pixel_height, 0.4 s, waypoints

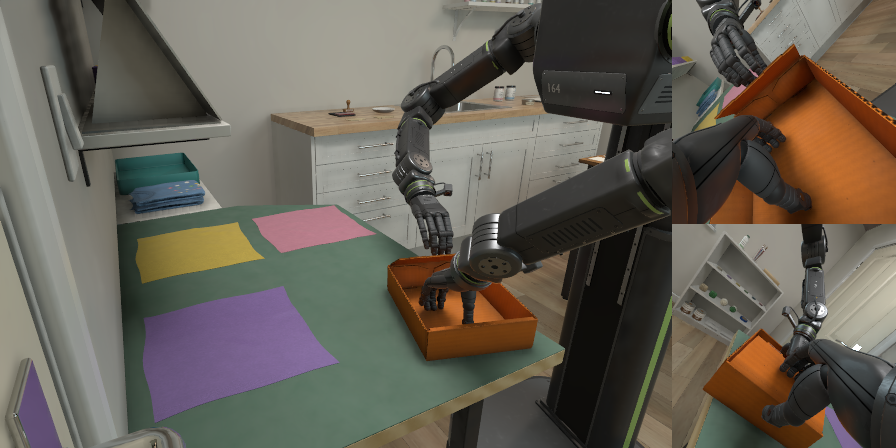R 200 359 759, 6 90 -43, 12 -43 -90, 48, tips 13 9 104, 17 69 105, 3 70 105, -10 70 102, -23 71 92. L 194 421 622, 0 100 -1, 34 0 -94, 70, tips 13 2 104, 18 -80 105, 3 -81 105, -10 -81 102, -23 -80 90. Base. Camera 435, 0 37 93, 100 1 0

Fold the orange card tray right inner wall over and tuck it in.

R439256064500500500501t500500500i501500500m501499500r500500500l500501500 L450318009498500498504t500500500i500500500m499491501r500500500l500499499 B500500500
